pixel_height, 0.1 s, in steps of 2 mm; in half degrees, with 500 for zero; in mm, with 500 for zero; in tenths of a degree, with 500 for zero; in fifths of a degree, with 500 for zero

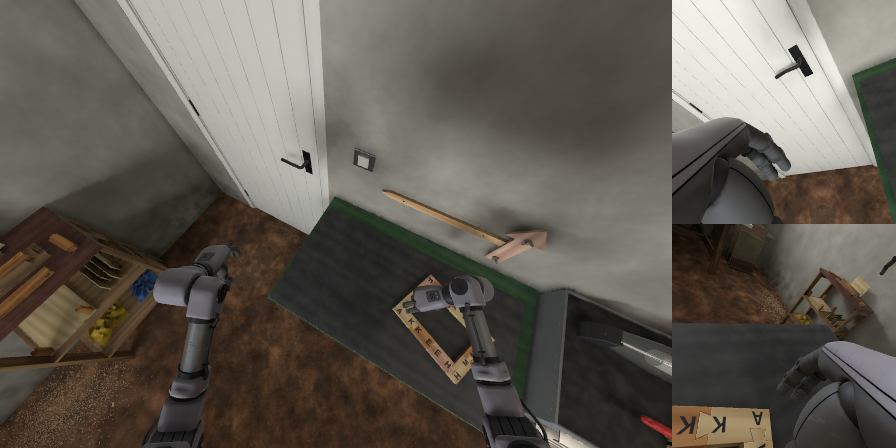R 298 850 99, 1 100 0, -99 1 -10, 66, tips 15 6 124, 24 87 126, 5 87 126, -11 41 64, -27 39 57. L -330 696 206, 0 100 0, 0 0 -100, 66, tips 15 -7 124, 24 -87 125, 5 -87 126, -11 -40 66, -27 -38 59. Base. Head 0 63. Camera 1846, 0 89 45, 100 0 0

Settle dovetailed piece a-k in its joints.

R421300511500533501501t500500500i500500500m500500500r500499502l500500501 L231265575500500500501t500500500i500500500m500500500r500500500l500500500 B500500500
